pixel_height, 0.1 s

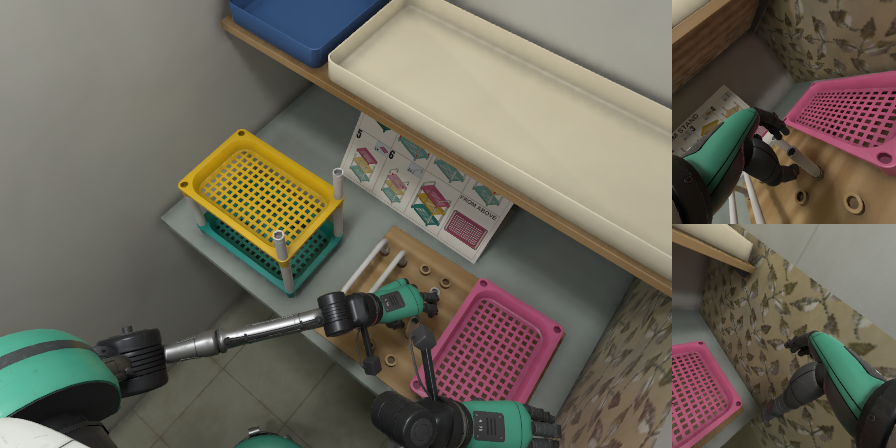R 241 771 118, 34 94 9, 94 -33 -11, 96, tips 15 -12 123, 21 106 124, 4 106 125, -13 107 122, -28 104 102. L 156 976 346, 32 94 13, -87 35 -35, 48, tips 15 -15 124, 24 -78 126, 6 -78 125, -10 -40 66, -22 -39 60. Camera 1094, 0 87 50, 100 0 0

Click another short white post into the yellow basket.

R508420322500500500500t500500500i500500500m500500500r500500500 L415317112500500501494t500495500i500505500m500505500r500500500l500500500
